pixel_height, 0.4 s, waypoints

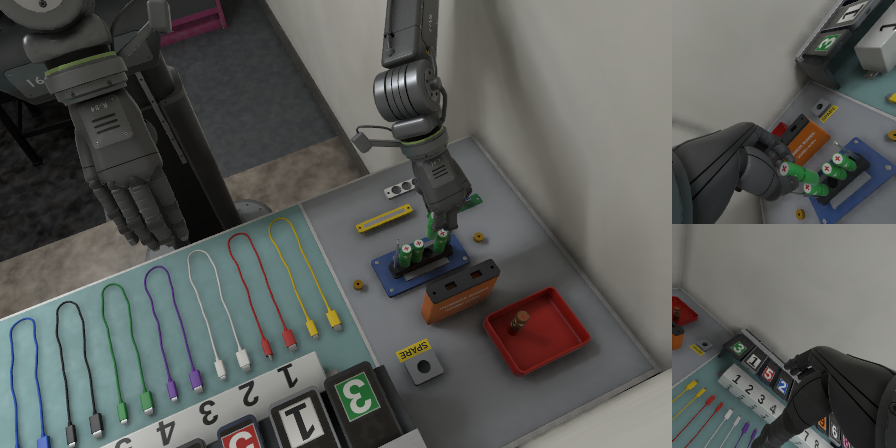R -200 395 281, 0 100 0, 40 0 -92, 81, tips 13 -10 103, 18 89 104, 3 90 105, -11 90 102, -24 88 86. L 112 626 389, 12 99 7, -40 -2 92, 11, tips 12 -28 105, 21 -51 106, 6 -51 105, -9 -36 47, -19 -35 43. Base. Camera 774, -5 85 52, 100 6 0

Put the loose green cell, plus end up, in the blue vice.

R165195379500500500500 L433234100513499509489t502486496i498509497m500505498r500500500l500500500 B500500500
